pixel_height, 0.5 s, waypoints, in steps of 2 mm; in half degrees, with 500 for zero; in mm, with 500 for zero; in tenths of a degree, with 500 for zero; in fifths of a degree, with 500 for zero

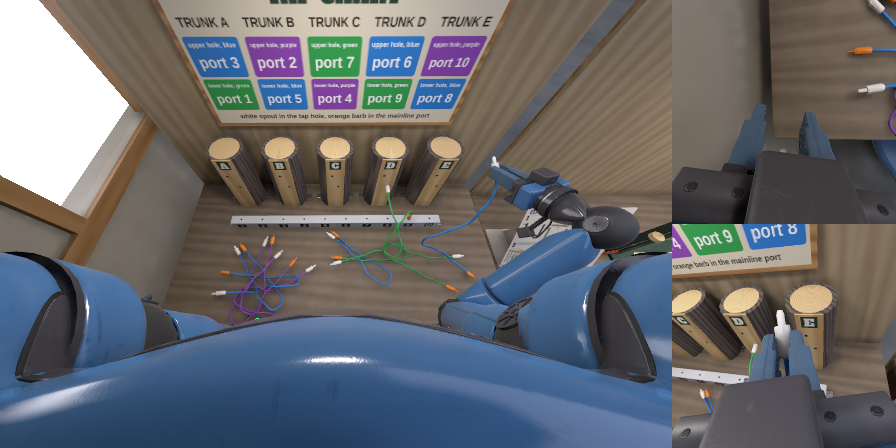R 406 432 376, -26 38 89, 96 2 27, 14. L -548 646 111, -22 84 50, 92 35 -19, 35. Base. Head 0 62. Camera 1738, 0 88 47, 100 0 0

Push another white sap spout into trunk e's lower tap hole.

R459185569436527489486 L137297546 B500500500
